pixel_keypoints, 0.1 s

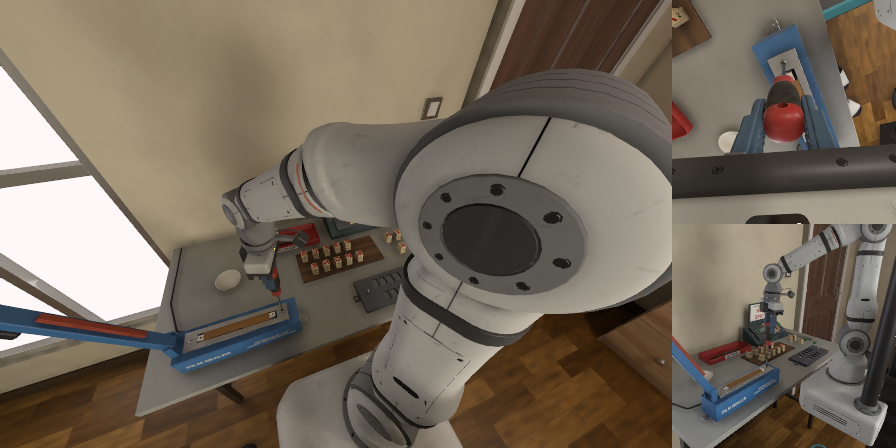R -157 131 547, -1 74 68, 2 68 -73, 31. Base. Camera 724, 0 -74 -67

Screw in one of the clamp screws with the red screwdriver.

R424526492435570472434581514 B500500500
